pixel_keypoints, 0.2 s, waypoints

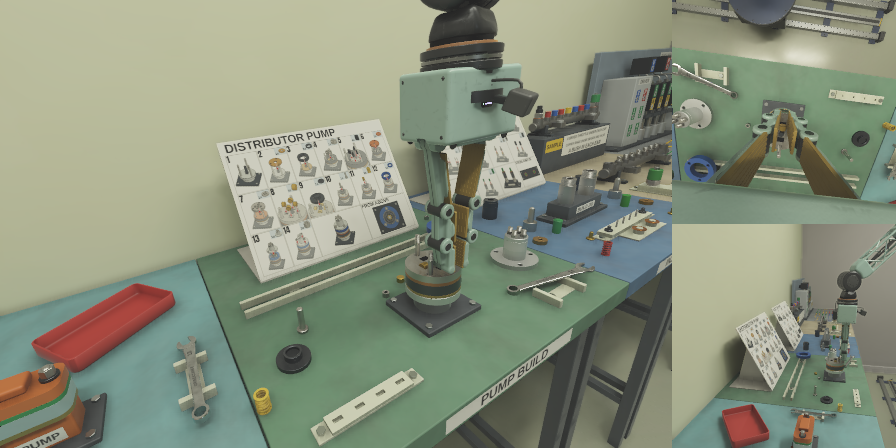R 166 41 468, 9 92 38, -86 26 -43, 14. Base. Camera 344, -9 -92 -37

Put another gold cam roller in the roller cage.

R618423498621539497606549501 B500500500
